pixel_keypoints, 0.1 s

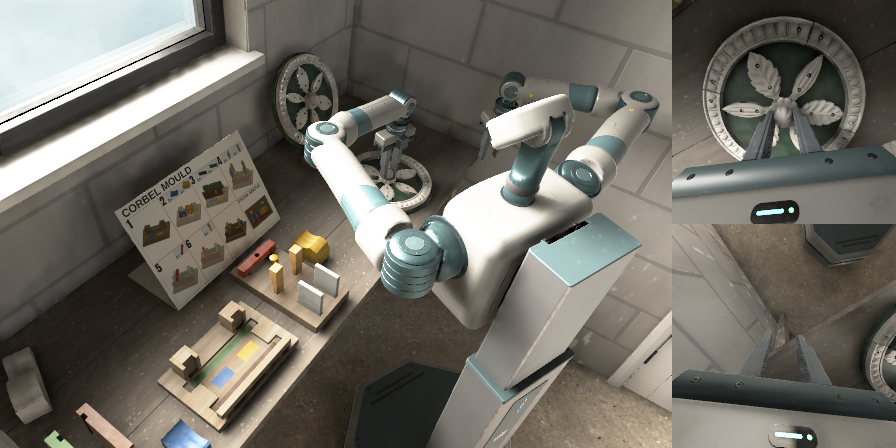R 517 -236 1734, -7 70 71, -96 14 -23, 41. L 172 -172 1682, -7 70 71, 80 -38 46, 32. Base. Camera 1116, 7 -70 -71

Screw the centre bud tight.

R661351500658394500642396500 L556376500558422493545420506 B500500500
